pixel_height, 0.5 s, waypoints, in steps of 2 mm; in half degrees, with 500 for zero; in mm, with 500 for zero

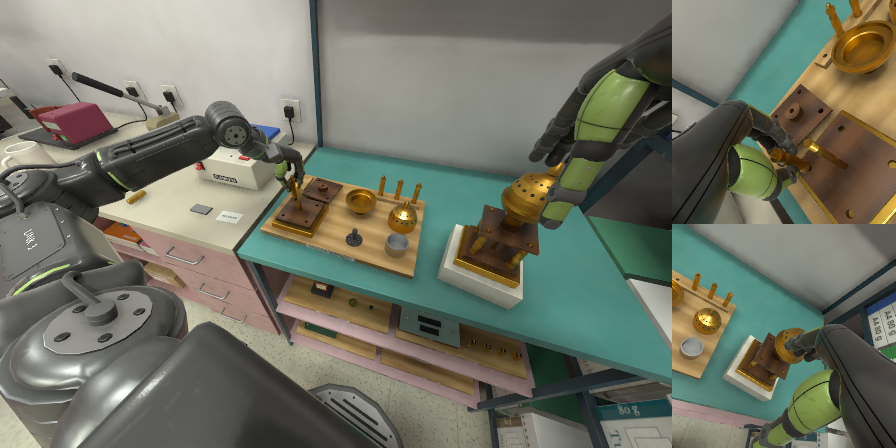R 211 129 186, 0 100 0, 50 0 87, 96, tips 15 -12 123, 21 106 124, 4 106 125, -13 107 122, -28 104 102. L -119 366 496, 1 100 3, -65 3 -76, 6, tips 16 -36 124, 24 -59 125, 6 -54 125, -10 -43 56, -22 -42 51. Camera 1325, 0 72 69, 100 0 0

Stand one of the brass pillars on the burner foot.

R548178598500500500500 L292188475500500500494t500486495i498508497m500508496r500501501l501500500
